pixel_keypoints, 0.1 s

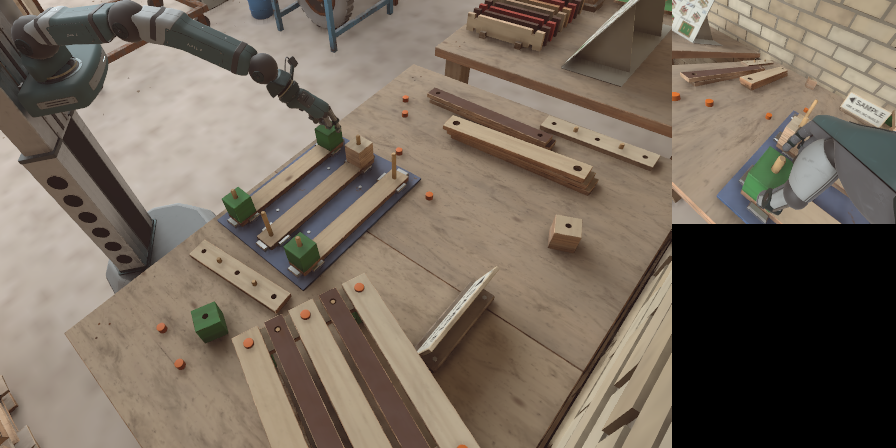R -28 -286 1261, 30 38 88, 79 41 -45, 44, tips 15 6 124, 15 87 126, 6 44 73. Base. Camera 1738, -12 -62 -77

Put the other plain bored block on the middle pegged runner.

R472296486475334487496345485t500499500i500501500m500500500 B500500500
